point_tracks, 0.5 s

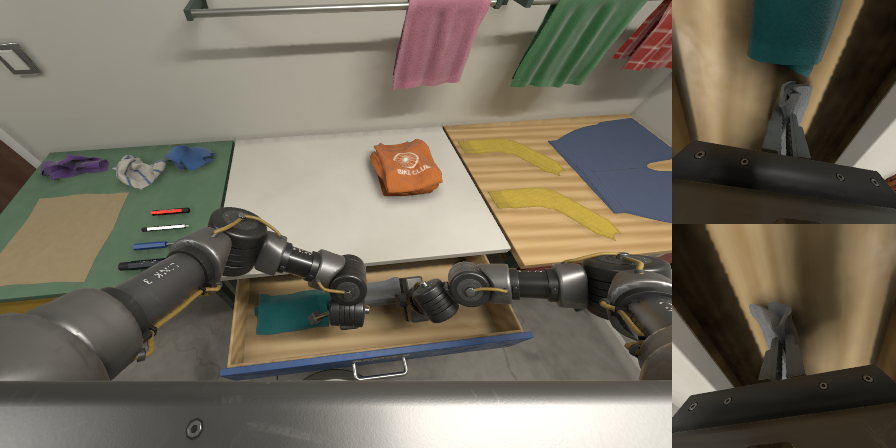R 190 218 780, -15 24 96, 11 97 -22, 7. L 33 232 770, 4 23 97, -11 -97 24, 8. Base. Head 0 54. Camera 1554, 0 -58 -81
0: (416.7, 297.9, 0.665)
1: (398.0, 291.8, 0.783)
2: (399.5, 301.1, 0.777)
10: (346.1, 305.1, 0.653)
11: (345.6, 297.3, 0.773)
12: (346.6, 307.0, 0.767)
base: (0.000, 0.000, 0.000)
head: (-0.001, 0.950)

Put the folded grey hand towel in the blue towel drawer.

0: (416.5, 297.2, 0.666)
1: (398.2, 293.1, 0.784)
2: (399.7, 302.0, 0.777)
10: (346.1, 304.7, 0.655)
11: (345.6, 298.4, 0.774)
12: (346.7, 307.6, 0.767)
